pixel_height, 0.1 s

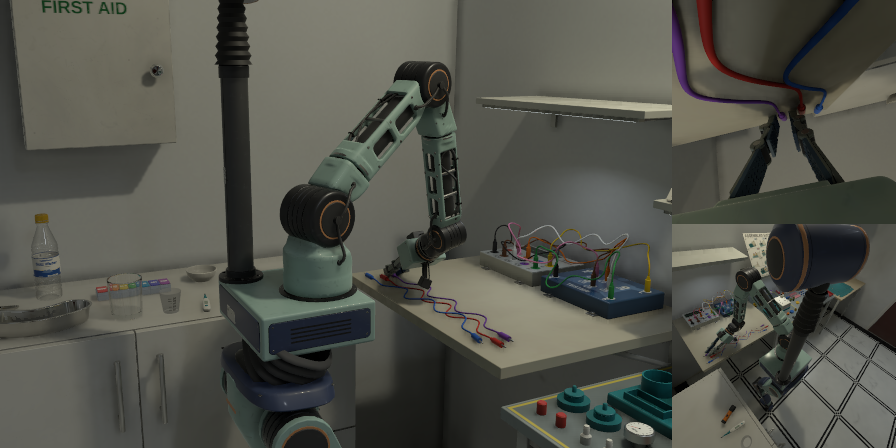R 151 534 1752, -35 53 77, -91 1 -42, 20. Base. Camera 555, 0 23 97, 100 0 0

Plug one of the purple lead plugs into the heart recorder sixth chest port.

R394270019499500500480 B500500500
